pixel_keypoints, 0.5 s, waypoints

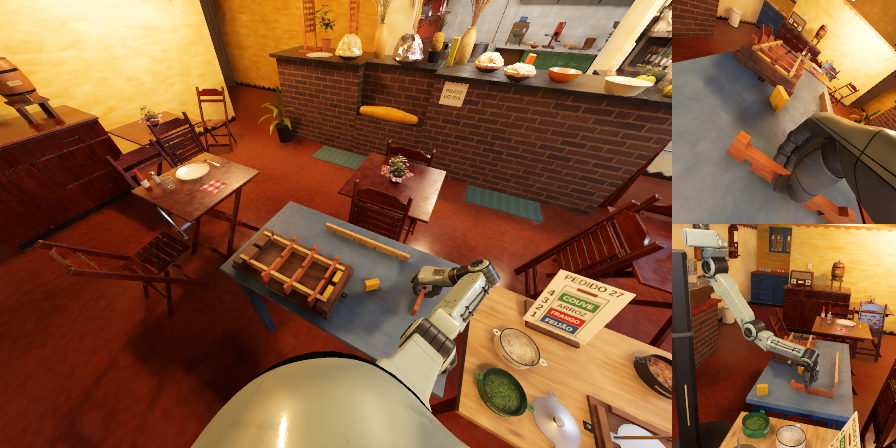R 349 277 904, 0 69 72, -83 -40 39, 13, tips 20 39 149, 31 71 150, 8 71 150, -14 48 80. Base. Head -7 46. Camera 887, 0 -69 -72

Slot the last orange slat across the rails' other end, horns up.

R594577500587603503582598497t502518494i498491498m500493497r500500496 E503501
